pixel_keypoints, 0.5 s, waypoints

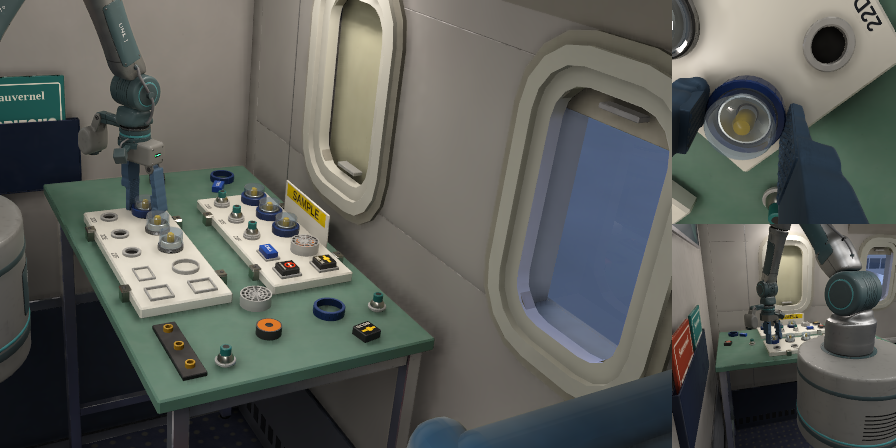R -430 -43 1742, -10 91 39, -88 -27 40, 57. Base. Camera 755, 9 -91 -41

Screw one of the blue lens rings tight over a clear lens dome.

R315388508309475499320457518 B500500500
